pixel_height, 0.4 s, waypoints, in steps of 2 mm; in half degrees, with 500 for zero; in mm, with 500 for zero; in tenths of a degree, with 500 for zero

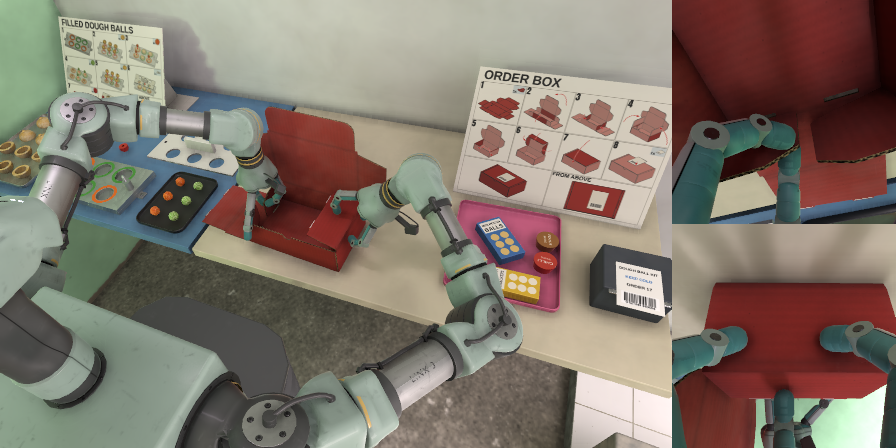R -26 720 621, -56 78 27, -72 -31 -62, 63, tips 0 -39 141, 34 19 141, -35 20 140. L -234 748 720, 2 100 5, -27 5 -96, 71, tips 0 115 124, 5 3 133, -10 -1 137. Base. Camera 1593, -6 76 65, 100 8 0

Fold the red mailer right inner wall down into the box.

R349223433492500483476t500506493i492496492m508495492 L266205419500500500498t500499501i487500493m514503492 B500500500
